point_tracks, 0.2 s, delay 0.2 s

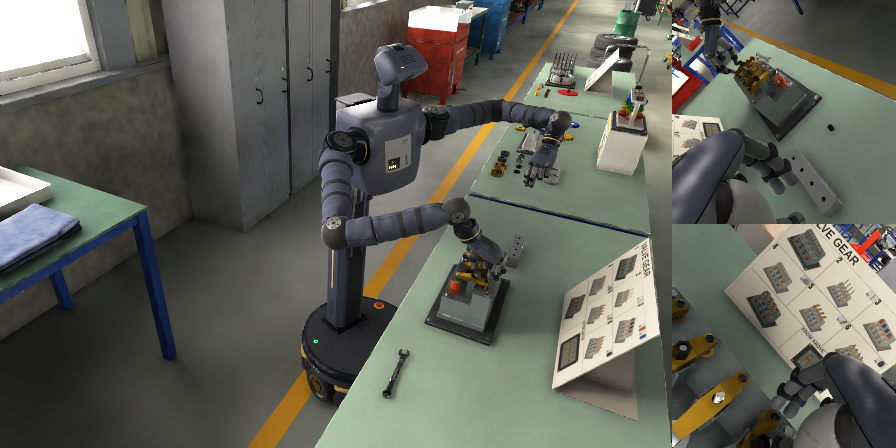R 403 138 1310, -3 85 52, 98 11 -14, 18, tips 13 34 123, 24 67 126, 6 66 125, -10 40 66, -21 39 60. L 685 -148 1675, -3 85 52, 62 -40 67, 23, tips 15 -27 124, 24 -66 125, 6 -66 125, -9 -40 66, -21 -39 59. Base. Camera 1823, 3 -85 -53
0: (490.8, 236.9, 1.248)
1: (475.2, 272.7, 1.313)
2: (489.2, 274.4, 1.308)
3: (0.013, 0.034, 0.123)
4: (0.024, 0.067, 0.126)
5: (0.006, 0.066, 0.125)
6: (-0.010, 0.040, 0.066)
7: (-0.021, 0.039, 0.060)
10: (539.1, 148.8, 1.612)
11: (532.7, 178.7, 1.689)
12: (528.4, 182.8, 1.660)
13: (0.015, -0.027, 0.124)
14: (0.024, -0.066, 0.125)
15: (0.006, -0.066, 0.125)
16: (-0.009, -0.040, 0.066)
17: (-0.021, -0.039, 0.059)
base: (0.000, 0.000, 0.000)

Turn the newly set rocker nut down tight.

0: (485.7, 234.9, 1.257)
1: (468.8, 270.3, 1.323)
2: (486.0, 272.4, 1.317)
3: (0.013, 0.025, 0.125)
4: (0.023, 0.067, 0.126)
10: (539.0, 148.7, 1.612)
11: (532.6, 178.5, 1.690)
12: (528.3, 182.7, 1.661)
14: (0.024, -0.066, 0.126)
